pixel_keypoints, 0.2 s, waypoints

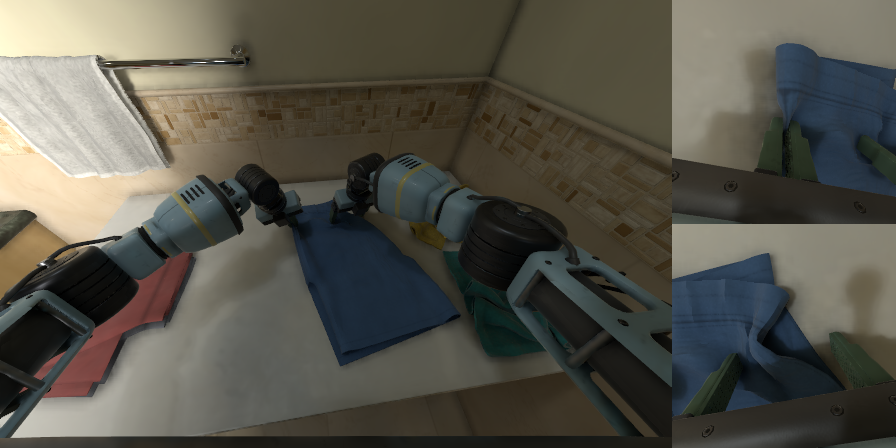R 36 -26 703, -18 47 87, 92 -22 31, 92. L -130 -5 670, 19 38 90, 94 -32 -6, 5. Base. Head 0 46. Camera 1285, 0 -70 -72

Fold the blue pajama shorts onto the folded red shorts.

R520454505492493502527482507 L439469501462493501451499502 B500500500 E500500
